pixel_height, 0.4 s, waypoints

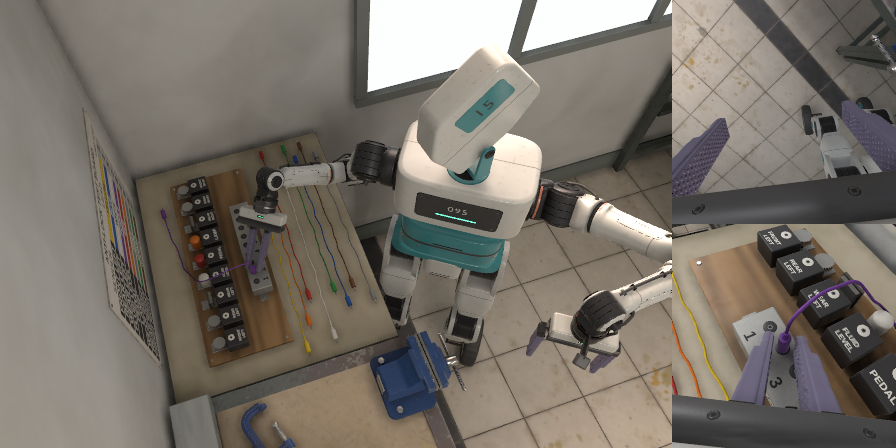R -273 1504 811, -22 70 -68, -95 0 30, 24. L 476 1295 454, 0 100 0, -96 0 29, 128. Base. Camera 1576, -2 85 53, 100 2 0

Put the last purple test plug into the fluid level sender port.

R252226211500500500500 B500500500
